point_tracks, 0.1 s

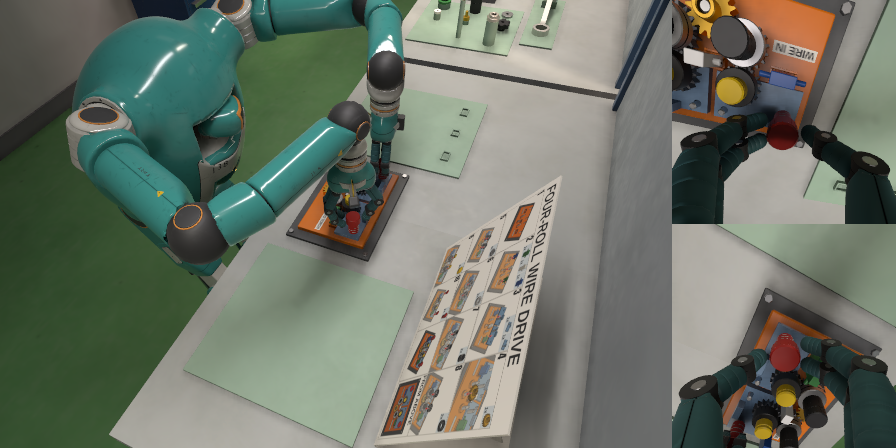R 36 -17 955, 6 65 76, -99 11 -1, 32, tips 0 -26 146, 12 24 146, -12 24 146. L 107 -140 1060, 5 64 77, 22 -76 61, 33, tips 0 26 145, 12 -24 146, -12 -24 146. Base. Camera 786, -6 -65 -76
0: (350.1, 172.1, 0.863)
1: (365.1, 213.4, 0.955)
2: (339.7, 216.3, 0.954)
3: (0.000, -0.026, 0.146)
4: (0.012, 0.024, 0.146)
5: (-0.012, 0.024, 0.146)
10: (383.4, 118.6, 0.968)
11: (383.9, 153.7, 1.076)
12: (380.2, 169.3, 1.044)
13: (0.000, 0.026, 0.145)
14: (0.012, -0.024, 0.146)
15: (-0.012, -0.024, 0.146)
base: (0.000, 0.000, 0.000)

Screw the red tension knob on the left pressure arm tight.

0: (350.2, 172.2, 0.863)
1: (364.7, 213.6, 0.955)
2: (340.2, 216.3, 0.954)
3: (0.000, -0.023, 0.146)
4: (0.012, 0.022, 0.146)
5: (-0.012, 0.022, 0.146)
10: (383.4, 118.8, 0.969)
11: (383.9, 154.1, 1.076)
12: (380.2, 169.2, 1.045)
13: (0.000, 0.024, 0.145)
14: (0.012, -0.022, 0.146)
15: (-0.012, -0.022, 0.146)
